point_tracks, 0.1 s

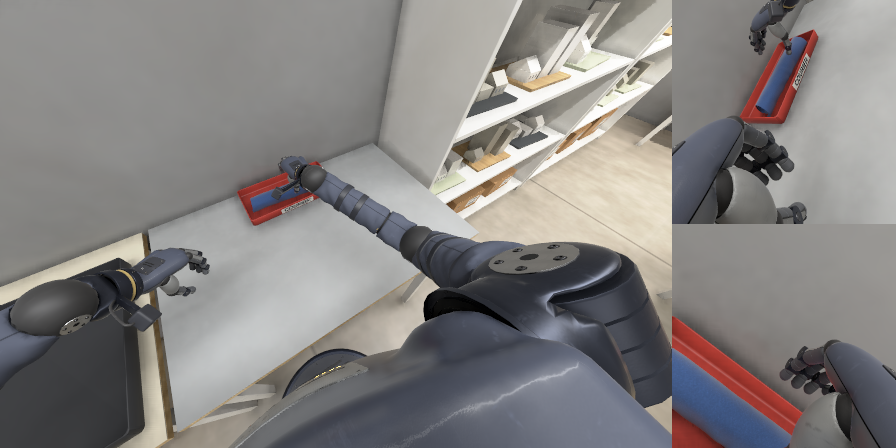R -160 -153 780, -20 23 95, -51 -85 10, 71, tips 15 4 124, 21 90 125, 4 90 125, -13 90 122, -28 92 108. L -319 127 513, 3 51 86, -27 83 -48, 30, tips 15 -24 124, 21 -70 126, 4 -69 125, -12 -70 122, -28 -72 109. Base. Head -29 54. Camera 652, 0 -59 -81
0: (289.2, 161.9, 0.665)
1: (295.5, 189.9, 0.775)
2: (282.6, 168.1, 0.784)
3: (0.015, 0.004, 0.124)
4: (0.021, 0.090, 0.125)
5: (0.004, 0.090, 0.125)
6: (-0.013, 0.090, 0.122)
7: (-0.028, 0.092, 0.108)
10: (158.4, 258.8, 0.410)
11: (189.1, 289.0, 0.501)
12: (201.7, 268.0, 0.525)
13: (0.015, -0.024, 0.124)
14: (0.021, -0.070, 0.126)
15: (0.004, -0.069, 0.125)
16: (-0.012, -0.070, 0.122)
17: (-0.028, -0.072, 0.109)
base: (0.000, 0.000, 0.000)
head: (-0.500, 0.941)

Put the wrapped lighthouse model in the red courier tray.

0: (298.8, 160.7, 0.627)
1: (304.1, 190.4, 0.736)
2: (290.4, 167.6, 0.746)
6: (-0.013, 0.091, 0.122)
10: (158.6, 258.8, 0.409)
11: (189.2, 288.9, 0.501)
12: (201.8, 268.0, 0.525)
14: (0.021, -0.070, 0.125)
17: (-0.028, -0.072, 0.110)
head: (-0.501, 0.938)
